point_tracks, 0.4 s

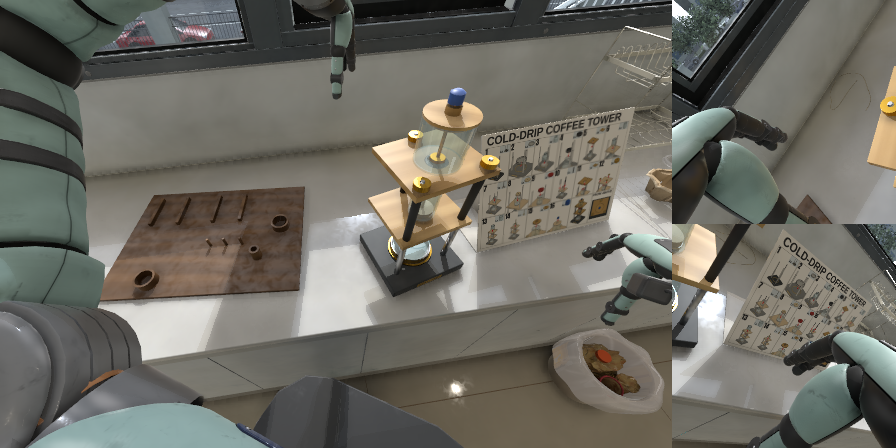R 354 78 345, 4 64 77, 37 -72 58, 81, tips 13 -10 103, 18 89 104, 3 90 105. L 10 -215 376, 8 64 76, -17 77 -62, 81, tips 13 11 103, 20 -86 105, 5 -89 106. Base. Head 22 45. Camera 1383, -4 -64 -77
0: (693.0, 225.0, 0.252)
1: (609.3, 316.7, 0.316)
2: (592.6, 251.9, 0.374)
3: (0.013, -0.010, 0.103)
4: (0.018, 0.089, 0.104)
5: (0.003, 0.090, 0.105)
10: (334.6, -42.7, 0.284)
11: (335.7, 90.3, 0.344)
12: (346.6, 61.8, 0.407)
13: (0.013, 0.011, 0.103)
14: (0.020, -0.086, 0.105)
15: (0.005, -0.089, 0.106)
base: (0.000, 0.000, 0.000)
head: (0.386, 0.781)

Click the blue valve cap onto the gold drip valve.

0: (693.7, 225.0, 0.252)
1: (609.9, 316.8, 0.316)
2: (593.1, 251.9, 0.374)
10: (333.7, -42.1, 0.284)
11: (334.5, 90.6, 0.345)
12: (345.0, 62.3, 0.407)
13: (0.013, 0.010, 0.104)
14: (0.020, -0.089, 0.104)
